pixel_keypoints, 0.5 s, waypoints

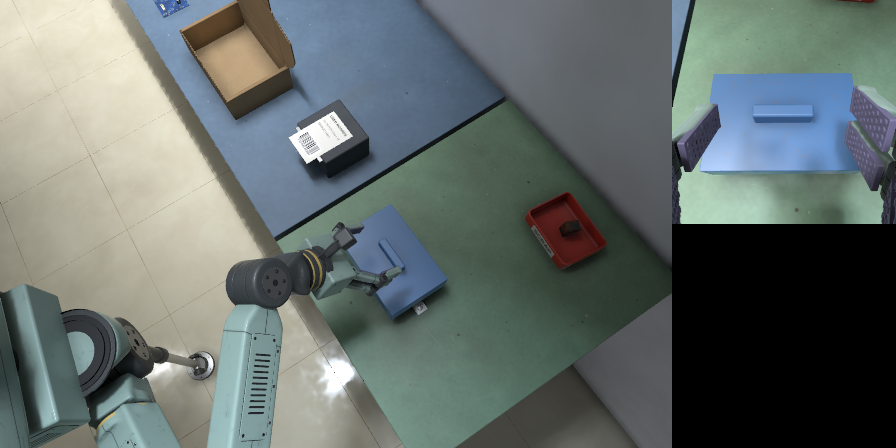R 62 48 858, 68 -13 72, 52 78 -35, 90. Base. Camera 992, -8 -36 -93

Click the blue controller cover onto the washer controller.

R481563482513504485548582484 B500500500
